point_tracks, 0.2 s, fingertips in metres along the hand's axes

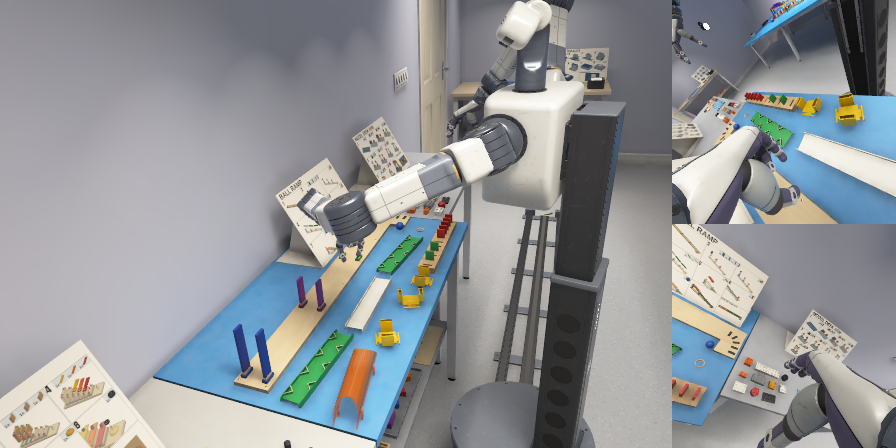R 486 -337 1838, 9 90 42, -81 -18 56, 96, tips 15 -12 123, 21 106 124, 4 106 125, -13 107 122, -28 104 102. L 46 96 1486, 8 91 41, -84 28 -47, 23, tips 15 -21 125, 15 -73 125, 7 -44 74, -10 -40 66, -21 -39 59. Base. Camera 842, -9 -90 -42
0: (463.2, 102.8, 1.788)
1: (477.4, 135.7, 1.806)
2: (448.3, 133.5, 1.871)
3 thumb: (0.015, -0.012, 0.123)
4 index: (0.021, 0.106, 0.124)
5 middle: (0.004, 0.106, 0.125)
6 ring: (-0.013, 0.107, 0.122)
7 little: (-0.028, 0.104, 0.102)
10: (347.2, 218.5, 1.437)
11: (344.3, 256.3, 1.476)
12: (355.7, 251.9, 1.496)
13 thumb: (0.015, -0.021, 0.125)
14 index: (0.015, -0.073, 0.125)
15 middle: (0.007, -0.044, 0.074)
16 ring: (-0.010, -0.040, 0.066)
17 little: (-0.021, -0.039, 0.059)
base: (0.000, 0.000, 0.000)

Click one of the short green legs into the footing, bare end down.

0: (463.2, 102.9, 1.788)
1: (477.4, 135.8, 1.806)
2: (448.3, 133.5, 1.871)
10: (362.6, 215.0, 1.456)
11: (358.8, 252.0, 1.498)
12: (371.2, 248.5, 1.512)
14 index: (0.015, -0.074, 0.125)
16 ring: (-0.010, -0.040, 0.065)
